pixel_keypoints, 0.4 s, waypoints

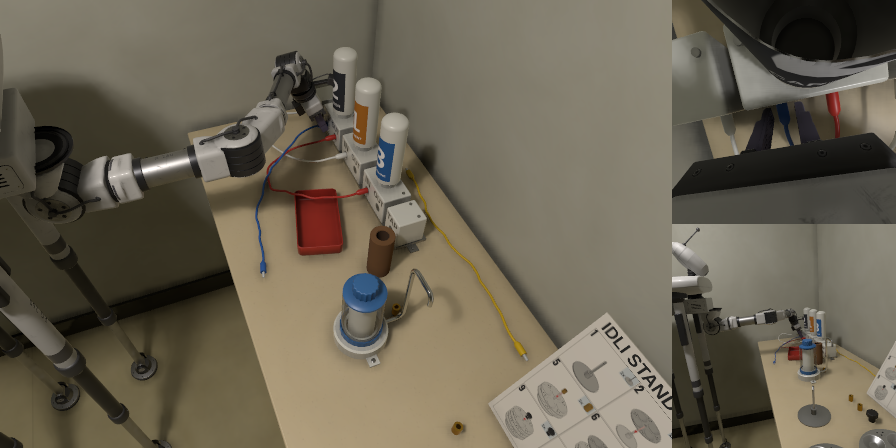R -42 -294 1447, 34 49 80, 37 71 -60, 30. Base. Camera 968, 2 -64 -77

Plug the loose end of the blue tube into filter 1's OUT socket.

R462297475477336476482351475 B500500500
